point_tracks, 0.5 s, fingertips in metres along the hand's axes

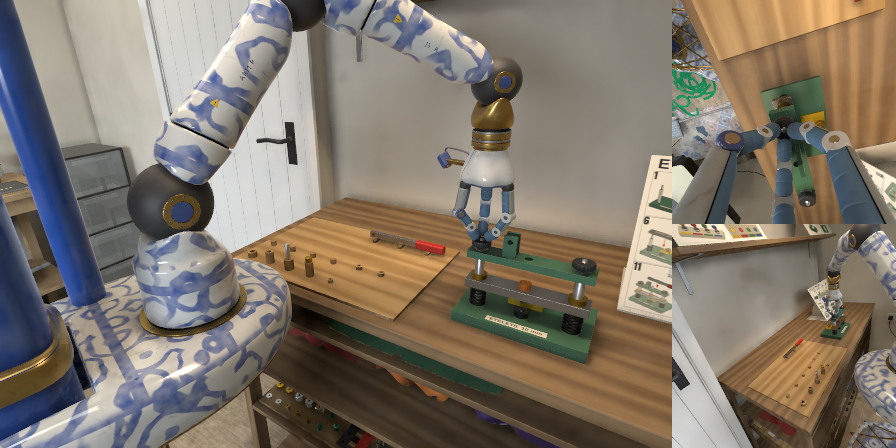R 260 12 710, 6 92 38, 99 -10 11, 11, tips 0 -14 147, 12 7 147, -11 7 146. Base. Camera 464, -6 -92 -38
0: (487.5, 163.7, 0.664)
1: (473.3, 230.8, 0.708)
2: (489.7, 229.0, 0.711)
3 thumb: (0.000, -0.014, 0.147)
4 index: (0.012, 0.007, 0.147)
5 middle: (-0.011, 0.007, 0.146)
base: (0.000, 0.000, 0.000)

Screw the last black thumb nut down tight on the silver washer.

0: (487.6, 163.8, 0.665)
1: (482.0, 233.5, 0.696)
2: (481.2, 226.7, 0.723)
3 thumb: (0.000, -0.013, 0.147)
4 index: (0.012, 0.006, 0.146)
5 middle: (-0.012, 0.007, 0.147)
